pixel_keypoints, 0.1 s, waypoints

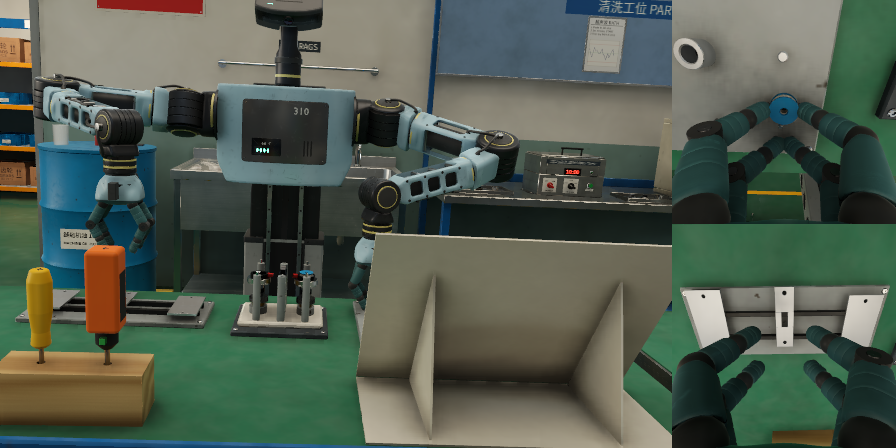R -411 37 1190, -5 98 20, 100 4 4, 39, tips 18 -28 131, 19 27 131, -19 27 131, -19 -27 131. L 75 157 1277, -5 98 20, -100 -4 -7, 21, tips 18 18 131, 19 -19 131, -19 -6 130, -19 6 130. Base. Camera 415, 5 -98 -19

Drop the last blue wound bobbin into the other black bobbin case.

R285435500269526500303528500t500500500i500501500m500501500r500500500 L540516498529601498542601497t500494498i500511497m500508496r500491496 B500500500
